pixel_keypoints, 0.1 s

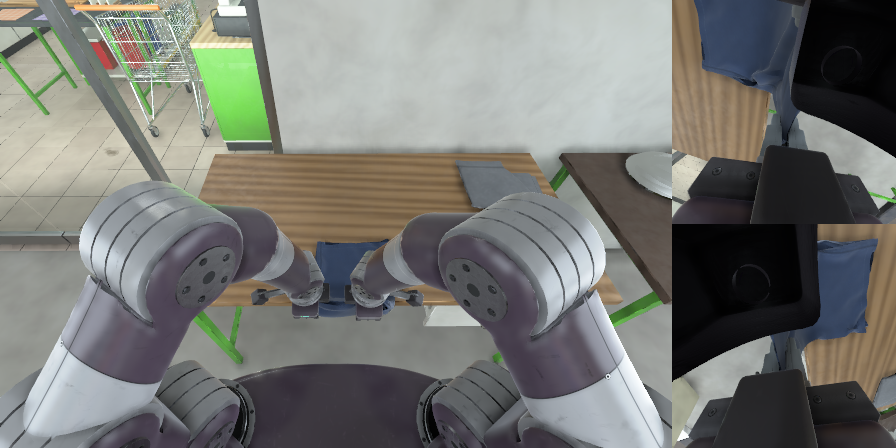R 64 185 691, 0 46 89, 0 -89 46, 10. L -60 181 694, -1 44 90, 0 90 -44, 12. Base. Head 0 52. Camera 1051, 0 -62 -78

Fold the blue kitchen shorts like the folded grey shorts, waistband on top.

R532599501527627503526611498 L469596501473623503473607498 B479500500
